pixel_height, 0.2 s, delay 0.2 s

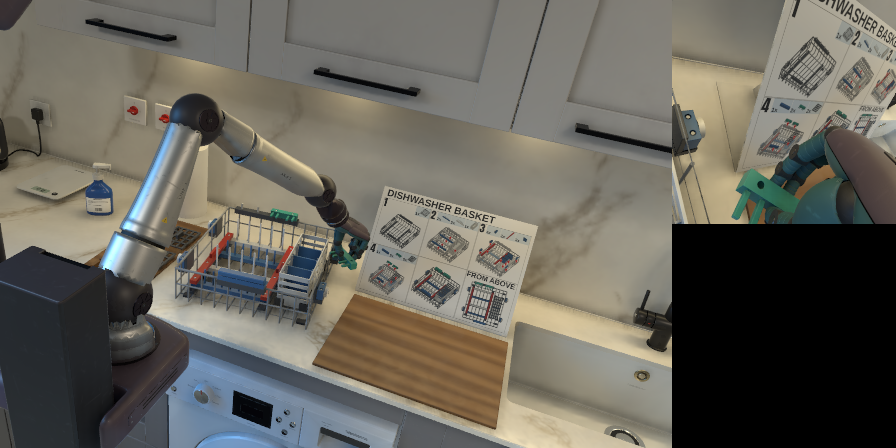R 128 760 1263, -1 100 1, 89 0 46, 13, tips 15 33 124, 23 61 125, 6 61 125, -10 43 56, -22 41 51. Base. Camera 900, 6 47 88, 99 -13 0

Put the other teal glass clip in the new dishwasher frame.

R308230148501464500487t501514496i499493498m500493497r500499500l500500500 B500500500
